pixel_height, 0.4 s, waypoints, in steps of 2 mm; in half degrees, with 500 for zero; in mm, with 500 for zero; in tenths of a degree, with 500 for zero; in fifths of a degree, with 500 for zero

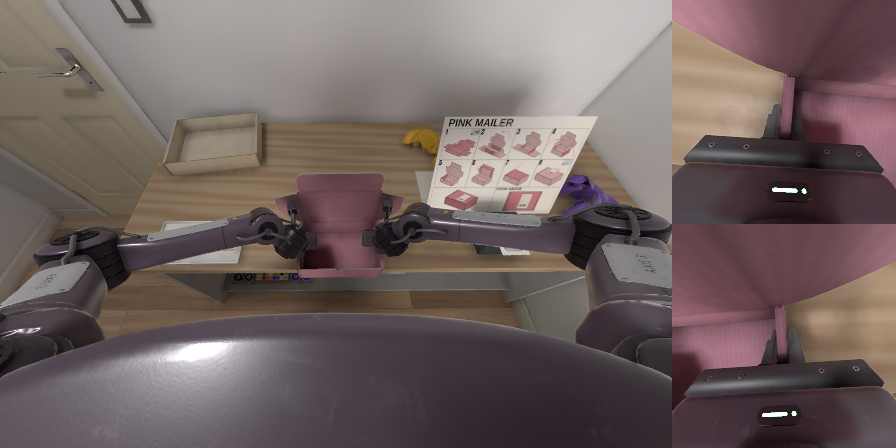R 129 678 343, -1 88 47, 100 0 2, 10. L -109 687 334, 0 89 45, 100 0 2, 9. Base. Head 0 60. Camera 1552, 0 87 50, 100 0 0

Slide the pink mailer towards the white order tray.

R375238428499500499498 L301240430503500500491 B500500500
